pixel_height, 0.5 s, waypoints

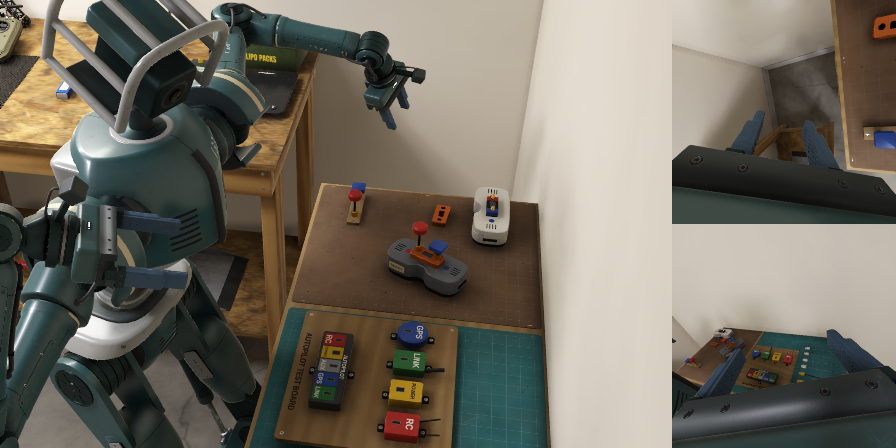R -199 701 850, 94 29 19, 22 -8 -97, 110. L 148 1005 1713, 31 90 29, -50 42 -76, 52. Base. Camera 1162, 1 61 79, 100 -1 0

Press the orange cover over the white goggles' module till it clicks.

R173251461 L407137140465424475500 B500500500
